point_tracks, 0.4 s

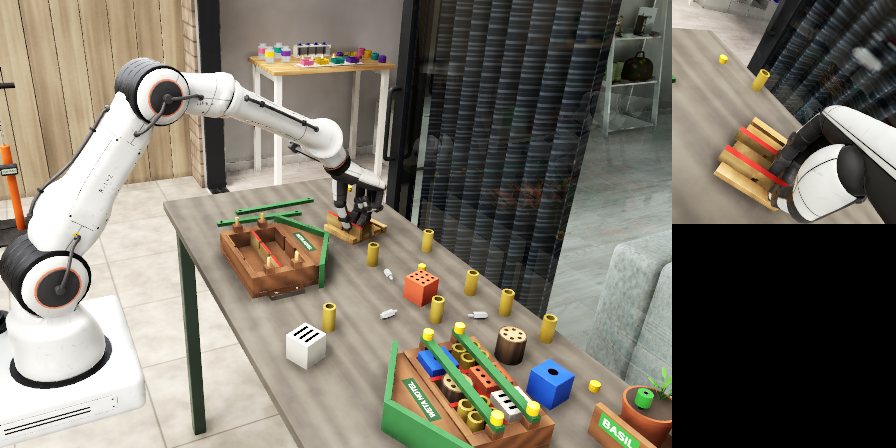R 43 -6 1534, -2 89 45, 73 -29 61, 9, tips 21 51 177, 33 81 178, 9 81 177, -14 57 94, -30 55 85. Base. Camera 720, 4 -90 -44
0: (353.5, 177.3, 1.480)
1: (347.7, 222.3, 1.525)
2: (355.8, 219.1, 1.543)
3: (0.021, 0.051, 0.177)
4: (0.033, 0.081, 0.178)
5: (0.009, 0.081, 0.177)
6: (-0.014, 0.057, 0.094)
7: (-0.030, 0.055, 0.085)
base: (0.000, 0.000, 0.000)

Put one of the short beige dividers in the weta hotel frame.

0: (353.5, 178.6, 1.481)
1: (348.4, 223.1, 1.528)
2: (354.0, 220.9, 1.541)
3: (0.021, 0.055, 0.177)
4: (0.034, 0.077, 0.177)
5: (0.009, 0.080, 0.177)
